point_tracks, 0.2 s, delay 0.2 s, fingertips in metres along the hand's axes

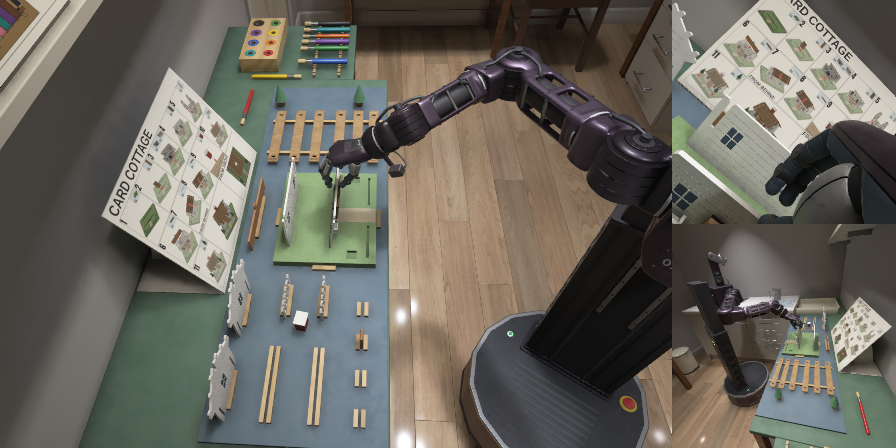R 1 -88 994, -21 58 79, -98 -17 -13, 14, tips 13 26 104, 20 52 105, 5 53 105, -8 34 55, -18 33 50. Base. Camera 877, -5 -60 -80
0: (348.6, 140.2, 0.899)
1: (343.2, 182.7, 0.996)
2: (327.5, 179.7, 0.992)
3 thumb: (0.013, 0.026, 0.104)
4 index: (0.020, 0.052, 0.105)
5 middle: (0.005, 0.053, 0.105)
6 ring: (-0.008, 0.034, 0.055)
7 little: (-0.018, 0.033, 0.050)
base: (0.000, 0.000, 0.000)

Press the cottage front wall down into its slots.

0: (348.0, 144.2, 0.908)
1: (343.1, 186.0, 1.005)
2: (327.6, 183.2, 1.000)
5 middle: (0.005, 0.052, 0.106)
6 ring: (-0.008, 0.034, 0.056)
7 little: (-0.018, 0.033, 0.049)
